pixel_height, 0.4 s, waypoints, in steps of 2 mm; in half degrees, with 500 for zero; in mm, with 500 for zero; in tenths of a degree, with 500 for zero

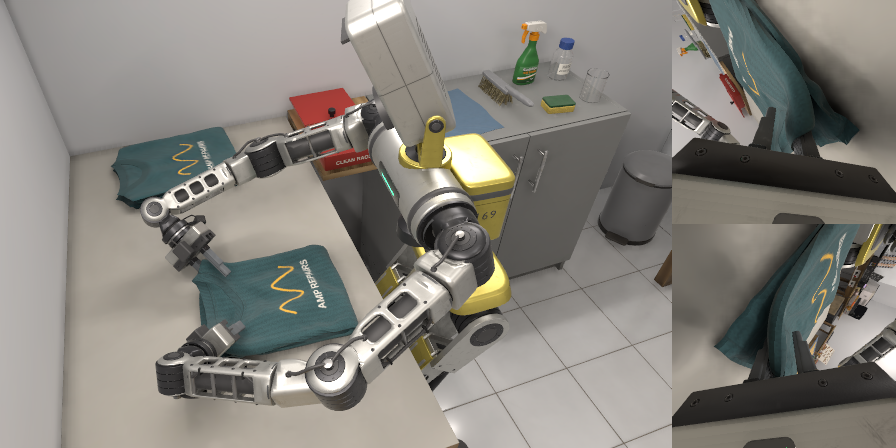R -274 918 819, 71 54 -45, 68 -70 21, 25. L -221 917 662, 30 53 80, -68 70 -21, 24. Base. Camera 1748, -1 68 73, 100 1 0

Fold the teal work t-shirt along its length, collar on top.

R202275418492500525503 L215338418491500526503 B500500500
